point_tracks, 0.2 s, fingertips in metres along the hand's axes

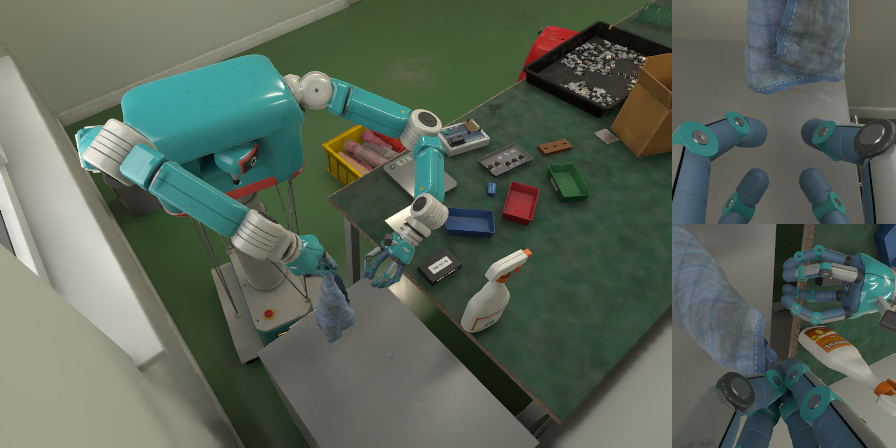R -13 90 905, 58 33 74, 81 -22 -54, 0, tips 0 -2 123, 6 0 128, 0 4 127, -8 0 128. L 94 136 1061, -61 78 15, -78 -56 -26, 32, tips 0 23 123, 22 0 123, 0 -23 123, -23 0 123. Camera 1756, -5 -62 -79
0: (291.9, 249.1, 0.816)
1: (325.3, 266.2, 0.911)
2: (332.9, 264.7, 0.900)
3 thumb: (0.000, -0.002, 0.123)
4 index: (0.006, 0.000, 0.128)
5 middle: (0.000, 0.004, 0.127)
6 ring: (-0.008, 0.000, 0.128)
10: (403.6, 240.5, 1.043)
11: (364.8, 272.2, 1.054)
12: (380.8, 283.3, 1.068)
13 thumb: (0.000, 0.023, 0.123)
14 index: (0.022, 0.000, 0.123)
15 middle: (0.000, -0.023, 0.123)
16 ring: (-0.023, 0.000, 0.123)

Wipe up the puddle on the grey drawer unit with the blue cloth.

0: (291.9, 249.1, 0.816)
1: (325.2, 266.2, 0.911)
2: (332.9, 264.6, 0.900)
3 thumb: (0.000, 0.027, 0.099)
4 index: (-0.041, 0.000, 0.083)
5 middle: (0.000, -0.043, 0.083)
6 ring: (0.040, 0.000, 0.082)
10: (403.5, 240.5, 1.043)
11: (364.8, 272.2, 1.054)
12: (380.7, 283.3, 1.068)
14 index: (0.023, 0.000, 0.123)
15 middle: (0.000, -0.022, 0.123)
